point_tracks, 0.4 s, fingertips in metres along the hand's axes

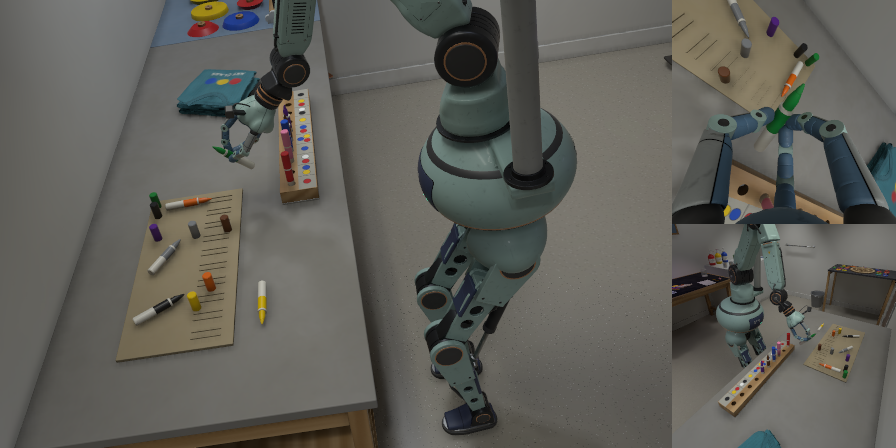R -239 -168 1483, -56 68 48, -24 -68 69, 11, tips 0 -21 146, 6 7 144, -8 7 143. Base. Camera 1720, -13 -76 -64
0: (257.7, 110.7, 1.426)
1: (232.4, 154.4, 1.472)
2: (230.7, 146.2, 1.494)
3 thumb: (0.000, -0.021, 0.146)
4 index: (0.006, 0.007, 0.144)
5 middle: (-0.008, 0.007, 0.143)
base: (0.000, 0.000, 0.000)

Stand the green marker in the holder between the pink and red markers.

0: (317.7, 100.4, 1.496)
1: (276.8, 132.0, 1.498)
2: (274.7, 128.1, 1.513)
3 thumb: (0.000, -0.011, 0.143)
4 index: (0.001, 0.000, 0.141)
5 middle: (-0.004, 0.002, 0.141)
